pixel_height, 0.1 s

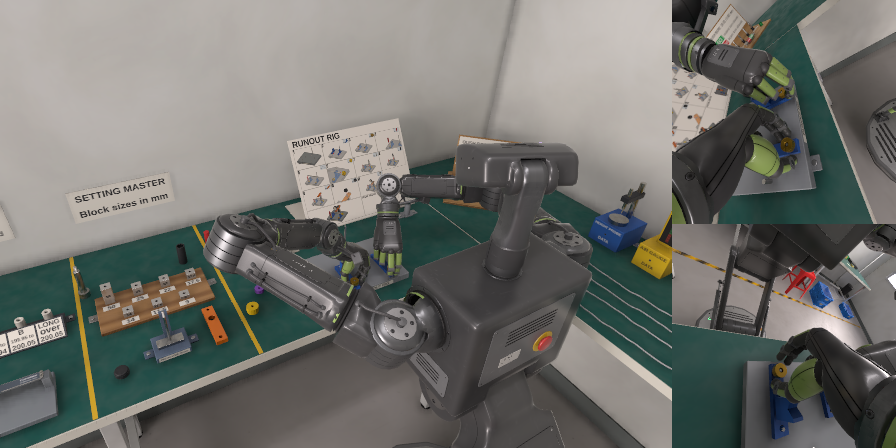R 174 835 1008, 1 100 -1, 0 -1 -100, 30, tips 15 24 124, 24 69 126, 6 69 125, -10 40 66, -21 39 60. L 67 836 949, 0 100 0, -72 0 -69, 30, tips 15 -24 125, 24 -70 125, 6 -69 125, -10 -40 66, -22 -39 60. Base. Camera 882, 1 57 82, 100 -2 0

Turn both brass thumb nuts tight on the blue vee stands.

R391265046500498500499t500500500i500500500m500501500r500500500l500500499 L353279046500497499499t500500500i499500499m500500500r500500500l500500500 B500500500
